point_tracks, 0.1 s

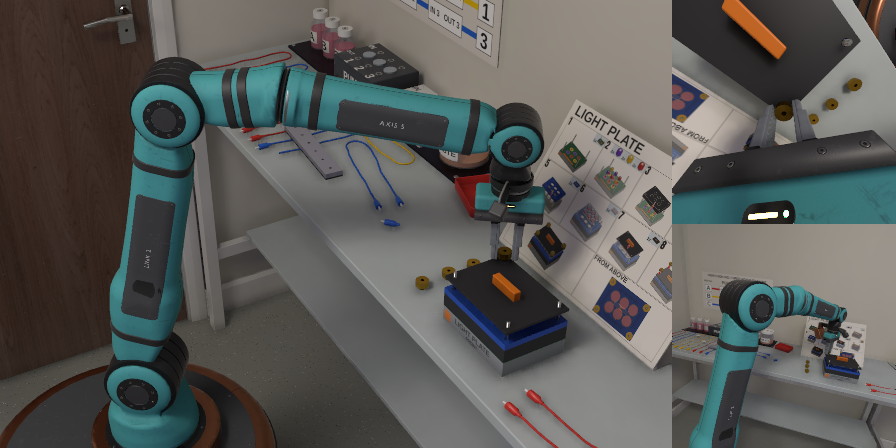R 287 46 1708, 2 83 56, -99 -7 13, 24. Base. Camera 1110, -2 -83 -56
0: (509.6, 190.2, 1.641)
1: (516.9, 251.1, 1.705)
2: (490.9, 249.2, 1.711)
base: (0.000, 0.000, 0.000)

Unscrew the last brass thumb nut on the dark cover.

0: (509.8, 190.1, 1.641)
1: (509.2, 248.6, 1.711)
2: (498.9, 251.4, 1.705)
